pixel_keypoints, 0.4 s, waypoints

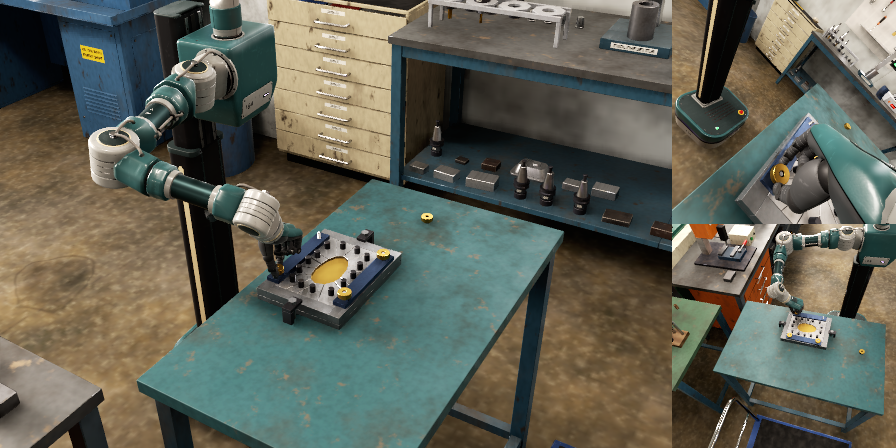R -125 89 1617, 3 85 53, 30 -52 80, 12, tips 10 28 124, 15 64 125, 7 45 62, -10 43 56, -22 42 51. Base. Camera 993, -3 -85 -53

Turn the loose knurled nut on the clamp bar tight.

R436489500436570498444554502t502493500i500507500m500499502r500499501l500499501 B500500500
